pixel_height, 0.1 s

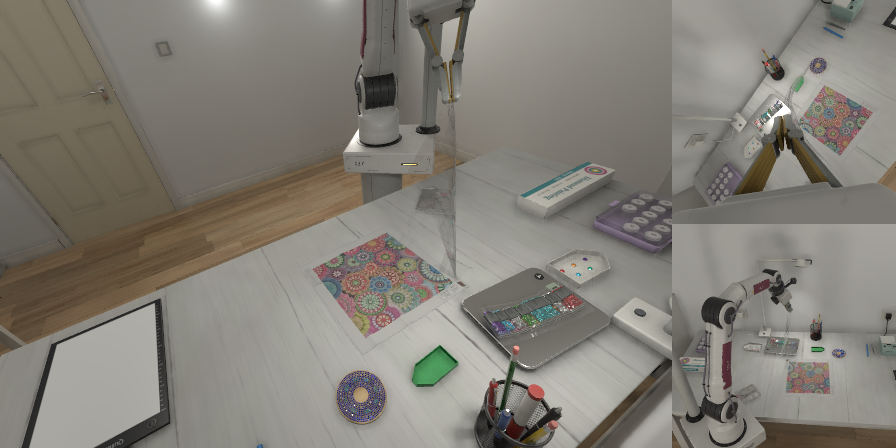R 166 135 510, 4 86 -50, -96 17 22, 1. Camera 561, -7 59 81, 99 12 0

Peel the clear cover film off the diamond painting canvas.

R444092426500500501501
